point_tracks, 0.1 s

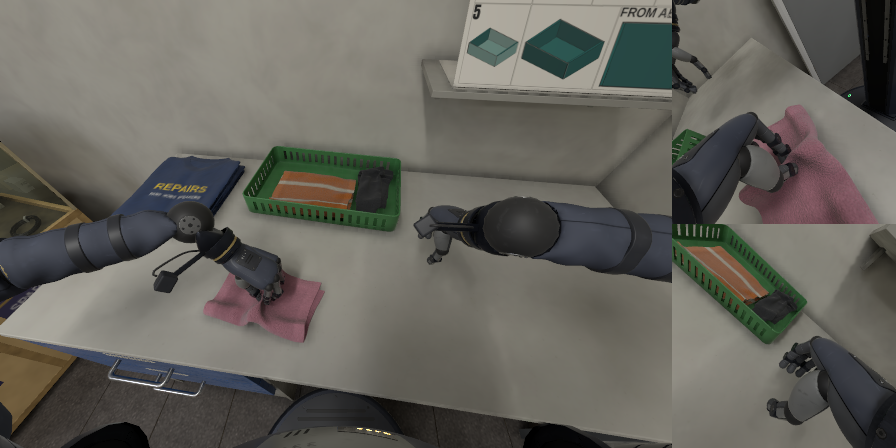R 194 46 505, -5 63 77, 0 -77 63, 47, tips 15 15 124, 21 78 125, 4 78 125, -12 79 122, -28 80 109. L -152 161 526, 2 70 72, -97 -18 19, 3, tips 18 -31 124, 21 -49 125, 8 -49 125, -13 -48 122, -27 -49 110. Base. Head 0 49. Camera 922, 0 -66 -75
0: (451.5, 205.6, 0.412)
1: (431.1, 258.7, 0.483)
2: (423.2, 232.1, 0.526)
3: (0.015, 0.015, 0.124)
4: (0.021, 0.078, 0.125)
5: (0.004, 0.078, 0.125)
6: (-0.012, 0.079, 0.122)
7: (-0.028, 0.080, 0.109)
10: (251.2, 265.3, 0.440)
11: (261.0, 295.3, 0.528)
12: (270.6, 297.7, 0.523)
13: (0.018, -0.031, 0.124)
14: (0.021, -0.049, 0.125)
15: (0.008, -0.049, 0.125)
16: (-0.013, -0.048, 0.122)
17: (-0.027, -0.049, 0.110)
base: (0.000, 0.000, 0.000)
head: (0.001, 0.851)

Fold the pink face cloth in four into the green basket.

0: (451.5, 205.6, 0.412)
1: (431.1, 258.7, 0.483)
2: (423.2, 232.2, 0.526)
3: (0.015, 0.016, 0.124)
4: (0.021, 0.077, 0.126)
5: (0.004, 0.078, 0.126)
6: (-0.012, 0.078, 0.122)
7: (-0.027, 0.079, 0.110)
10: (247.7, 256.9, 0.422)
11: (259.1, 289.6, 0.510)
12: (267.7, 291.8, 0.506)
13: (0.020, -0.071, 0.105)
14: (0.019, -0.027, 0.114)
15: (0.005, -0.039, 0.120)
16: (-0.013, -0.047, 0.122)
17: (-0.027, -0.050, 0.110)
